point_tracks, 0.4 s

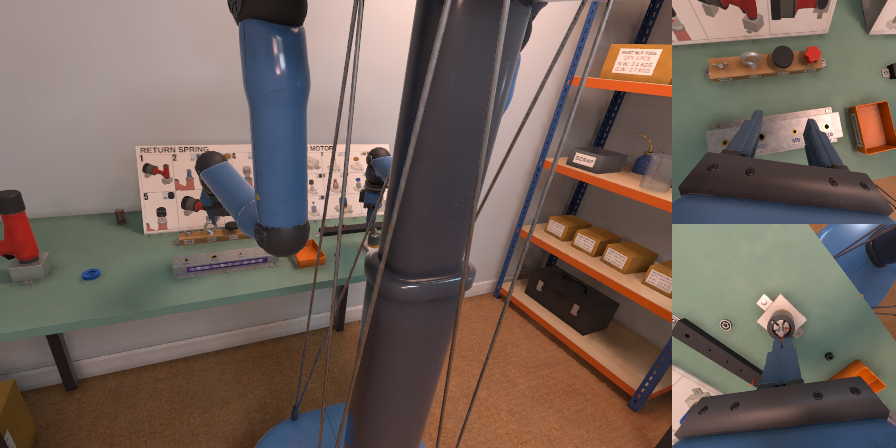R 116 1 1187, -7 90 43, -26 40 -88, 1. L -320 -14 1034, -10 56 82, 99 4 9, 58. Base. Camera 603, 8 -90 -43
0: (373.9, 189.8, 1.135)
1: (370.1, 222.1, 1.197)
2: (369.0, 224.7, 1.178)
10: (218.6, 192.5, 0.935)
11: (239.2, 218.9, 1.037)
12: (211.8, 217.7, 1.030)
base: (0.000, 0.000, 0.000)

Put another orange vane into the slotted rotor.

0: (373.6, 191.4, 1.138)
1: (369.8, 223.6, 1.199)
2: (368.7, 226.1, 1.181)
10: (218.5, 192.6, 0.935)
11: (239.2, 218.9, 1.037)
12: (211.8, 217.8, 1.030)
